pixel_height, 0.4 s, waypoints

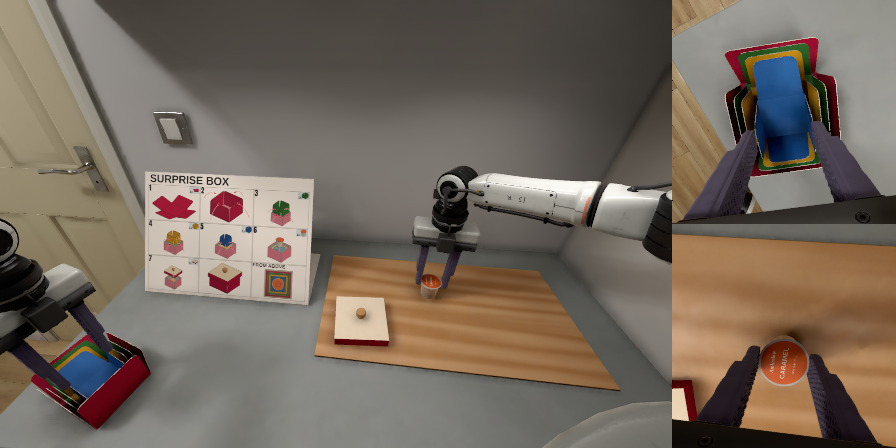R 235 495 489, 0 100 0, 98 0 -21, 50. L -432 459 260, 2 100 0, 38 0 92, 58. Base. Camera 550, 0 56 83, 100 0 0

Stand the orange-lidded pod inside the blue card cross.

R430279056500500500499 L079359097500500501468 B500500500
